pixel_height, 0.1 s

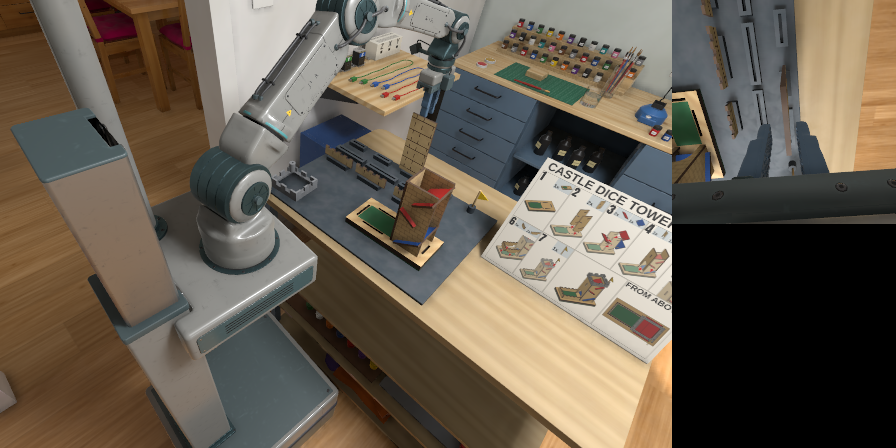R 308 504 986, 0 100 -1, 67 1 74, 24. Base. Camera 754, 6 71 70, 100 -9 0

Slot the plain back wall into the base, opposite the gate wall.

R426109248500500500500 B500500500
